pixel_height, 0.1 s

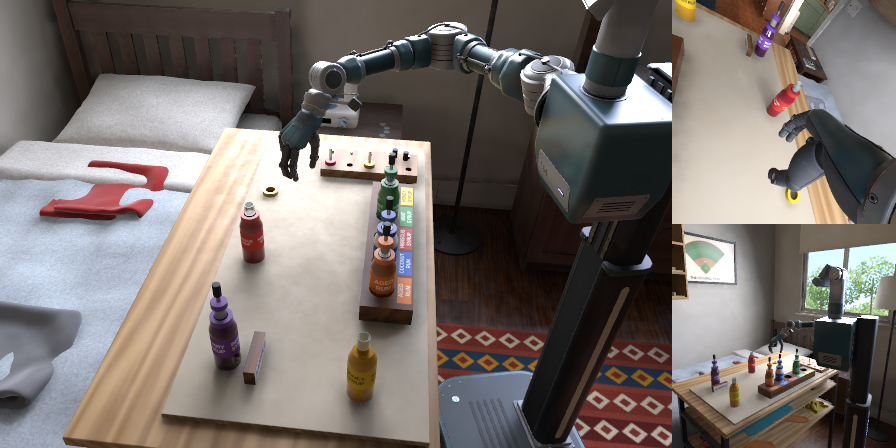R -68 773 1162, 1 100 0, -66 0 -75, 51, tips 15 14 124, 24 80 125, 6 80 125, -10 40 66, -22 39 60. Base. Camera 934, 1 63 78, 100 -2 0

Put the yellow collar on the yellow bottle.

R289166142500514500501t500500500i500500500m500500500r500500499l500500500 B500500500
